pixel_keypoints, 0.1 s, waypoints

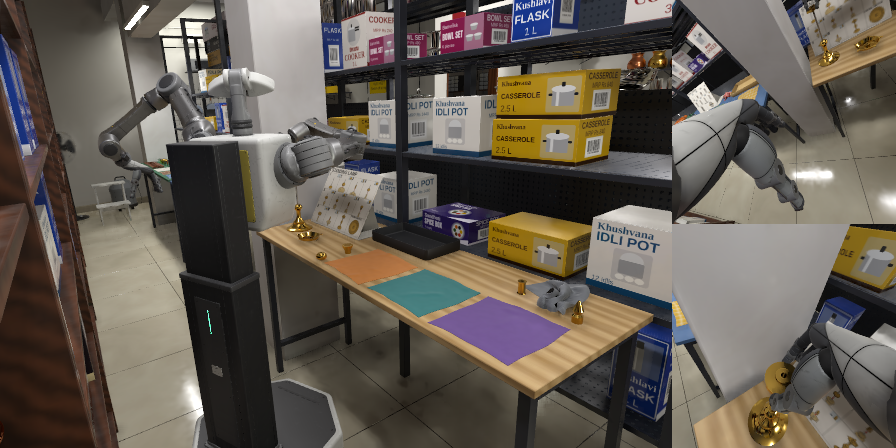R -196 -250 2015, -31 86 41, 40 -27 88, 33, tips 13 17 134, 17 84 135, 7 48 68, -11 47 60. L -792 -132 1781, 6 96 28, -55 26 -79, 104, tips 9 10 133, 25 -112 135, 7 -113 135, -11 -113 131. Base. Camera 597, -6 -96 -28

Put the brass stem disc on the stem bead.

R465388501456423504461422498t498517497i501483497m500500500r500500500 L306409500298456500324447500 B500500500
